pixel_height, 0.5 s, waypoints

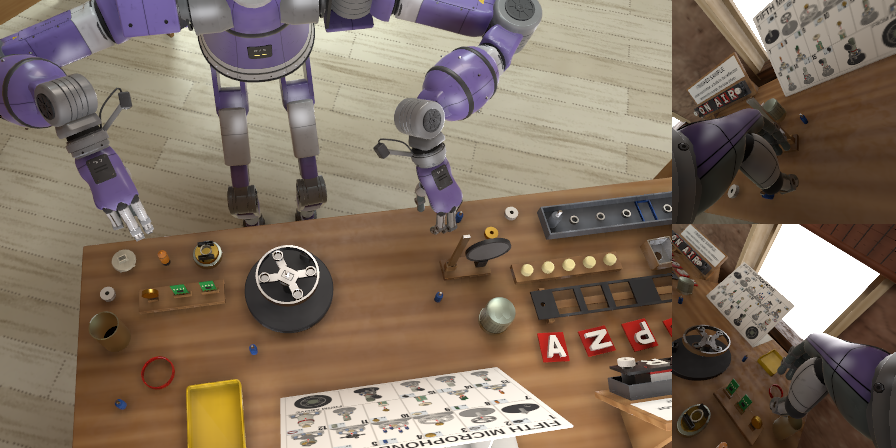R -313 904 476, 10 98 -19, 47 -21 -85, 36, tips 15 21 124, 24 72 125, 6 72 125, -10 40 66. L 215 1048 565, -1 100 0, -55 0 83, 38, tips 15 -20 124, 23 -72 125, 7 -73 125, -10 -40 66. Base. Camera 1147, 2 89 46, 100 -3 0

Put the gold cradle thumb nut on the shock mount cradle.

R137219243500500500501t500500500i500500500m500500500r500500499 L490221065500437499497t500498500i501500500m500501500r500500501
